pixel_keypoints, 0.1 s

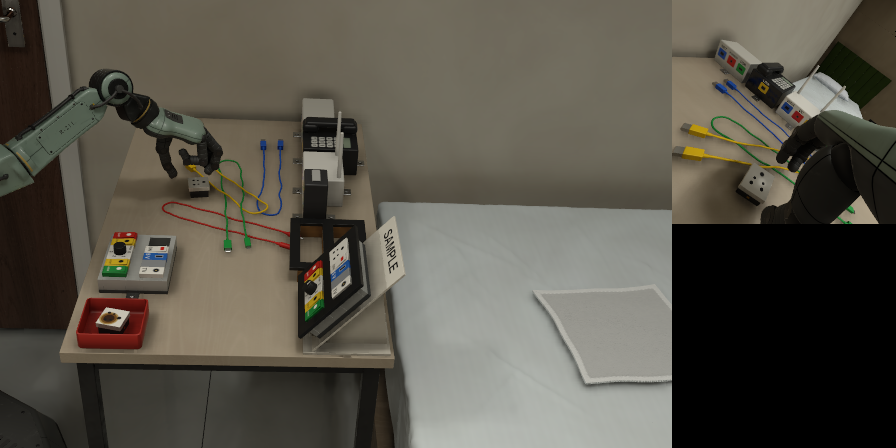R -318 -123 1843, 5 78 62, 97 -18 16, 57, tips 19 18 149, 31 94 150, 8 94 150, -14 48 79. Base. Camera 1013, 6 -83 -55

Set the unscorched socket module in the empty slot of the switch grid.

R346344500336420500374410500t500500500i500500500m500501500r500500499
